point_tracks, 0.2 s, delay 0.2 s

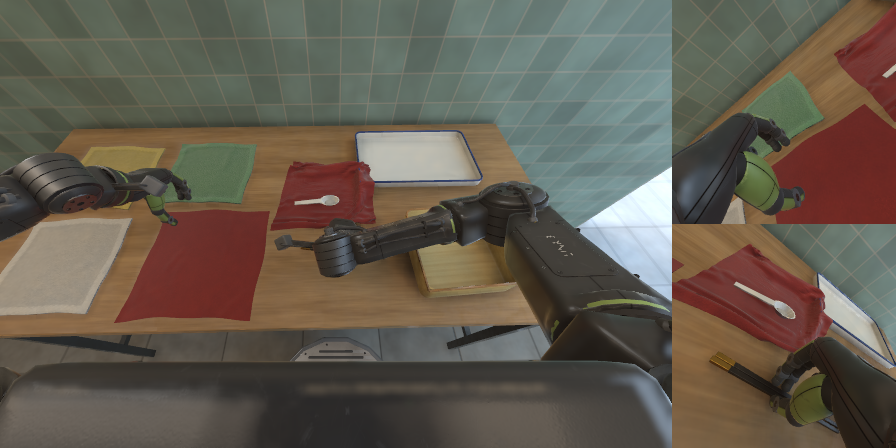R 3 61 637, 1 52 86, 17 -84 51, 9, tips 15 31 124, 24 56 125, 6 56 125, -10 40 60, -21 39 55. L -355 -37 552, 0 54 84, 0 84 -54, 55, tips 15 -12 124, 24 -82 125, 7 -82 125, -10 -40 66, -21 -39 60. Base. Head 0 57. Camera 585, 0 -54 -84
0: (335.9, 222.6, 0.534)
1: (335.1, 251.8, 0.629)
2: (337.0, 241.6, 0.644)
3: (0.015, 0.031, 0.124)
4: (0.024, 0.056, 0.125)
5: (0.006, 0.056, 0.125)
6: (-0.010, 0.040, 0.060)
7: (-0.021, 0.039, 0.055)
10: (141.6, 167.7, 0.451)
11: (171.0, 220.6, 0.532)
12: (182.6, 193.7, 0.572)
13: (0.015, -0.012, 0.124)
14: (0.024, -0.082, 0.125)
15: (0.007, -0.082, 0.125)
16: (-0.010, -0.040, 0.066)
17: (-0.021, -0.039, 0.060)
base: (0.000, 0.000, 0.000)
head: (-0.002, 0.999)

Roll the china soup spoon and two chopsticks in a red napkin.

0: (335.9, 215.3, 0.518)
1: (335.5, 245.1, 0.615)
2: (336.8, 238.1, 0.625)
3: (0.016, 0.040, 0.122)
4: (0.023, 0.051, 0.124)
5: (0.006, 0.051, 0.123)
6: (-0.011, 0.041, 0.058)
7: (-0.021, 0.040, 0.052)
10: (141.6, 167.7, 0.451)
11: (171.1, 220.5, 0.532)
12: (182.5, 193.7, 0.572)
14: (0.024, -0.081, 0.125)
16: (-0.010, -0.040, 0.065)
